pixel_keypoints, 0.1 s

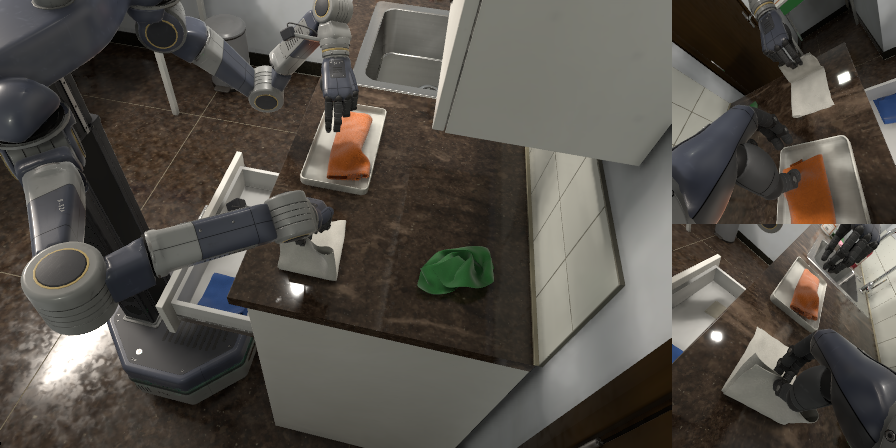R -66 30 937, -3 62 78, 22 -76 61, 0, tips 15 41 123, 23 56 125, 6 55 124, -10 43 56, -22 42 51. L -11 -238 1075, -3 69 73, -14 -72 68, 34, tips 15 -22 124, 24 -71 125, 7 -71 125, -10 -40 66, -21 -39 59. Base. Camera 1761, 3 -62 -79

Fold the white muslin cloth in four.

R469444521467516510470506511t501512495i499493498m500495497r500500500l500500500 L495274500493334502496356498t500500500i500500500m500500500r500500500l500500500 B500500500
